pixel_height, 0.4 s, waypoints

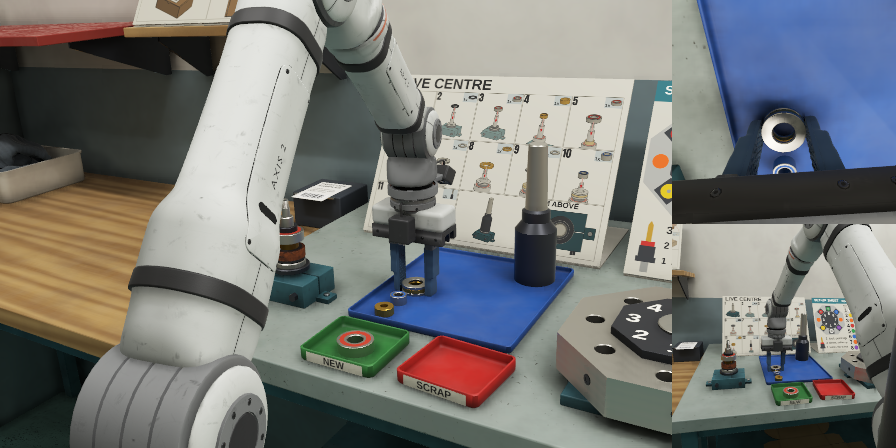R 89 430 965, 0 100 0, 83 0 -56, 39. Base. Camera 446, -2 32 95, 100 6 0

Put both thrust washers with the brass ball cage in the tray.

R414283015500500500515
